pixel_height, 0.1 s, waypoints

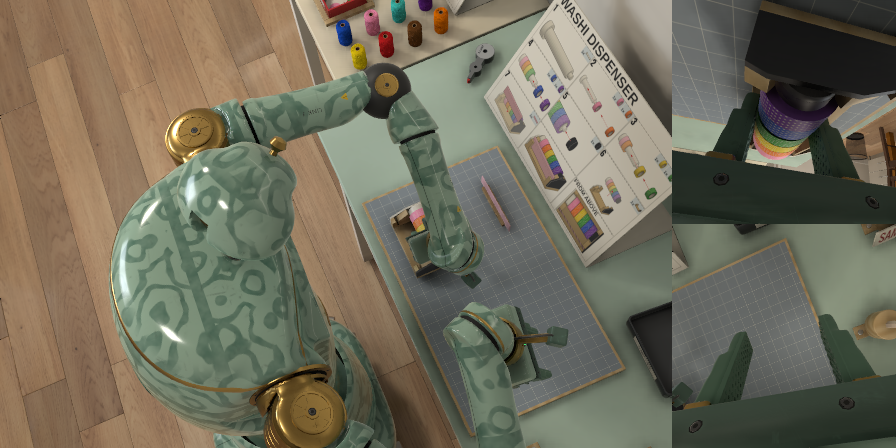R 144 1260 318, 46 88 10, 20 0 -98, 58. L -14 1431 606, -22 83 51, -92 0 -38, 42. Base. Camera 1469, -12 91 40, 99 13 0

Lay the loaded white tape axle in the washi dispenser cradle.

R535352209500500500500 L428231039501501500514 B500500501
